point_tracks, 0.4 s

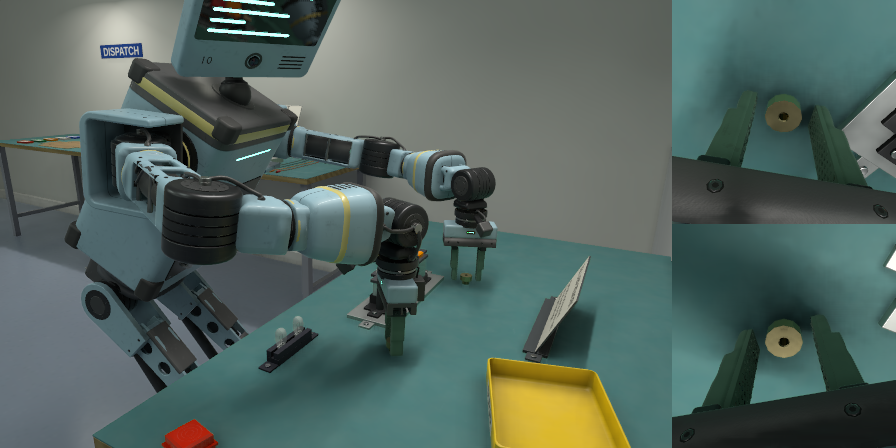R 98 197 832, -1 96 27, -6 -27 96, 42. L 295 114 1113, 0 96 28, -99 -4 14, 42. Base. Camera 442, 0 -96 -28
0: (395.6, 273.0, 0.800)
1: (396.0, 348.6, 0.802)
2: (389.7, 330.5, 0.862)
10: (469.0, 222.6, 1.079)
11: (451.2, 272.7, 1.117)
12: (479.2, 274.1, 1.108)
base: (0.000, 0.000, 0.000)

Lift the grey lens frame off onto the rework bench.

0: (395.6, 272.8, 0.800)
1: (396.0, 348.4, 0.802)
2: (389.7, 330.3, 0.862)
10: (469.6, 215.1, 1.074)
11: (451.7, 265.7, 1.112)
12: (479.9, 267.1, 1.104)
